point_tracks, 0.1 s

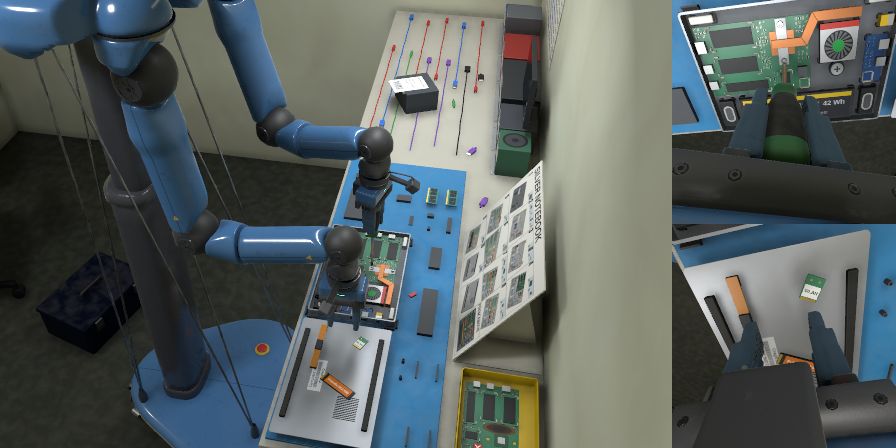R 17 206 1485, 1 74 67, 98 13 -16, 44. L 86 -2 1615, 1 74 67, -47 59 -65, 30. Base. Camera 1259, -1 -74 -67
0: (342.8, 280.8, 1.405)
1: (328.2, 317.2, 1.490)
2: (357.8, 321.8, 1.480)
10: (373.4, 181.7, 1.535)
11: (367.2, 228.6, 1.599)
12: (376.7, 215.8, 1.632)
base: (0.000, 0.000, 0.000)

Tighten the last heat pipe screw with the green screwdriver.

0: (342.7, 280.8, 1.405)
1: (328.2, 317.2, 1.490)
2: (357.7, 321.8, 1.480)
10: (375.3, 181.5, 1.532)
11: (372.5, 227.7, 1.598)
12: (375.2, 216.3, 1.627)
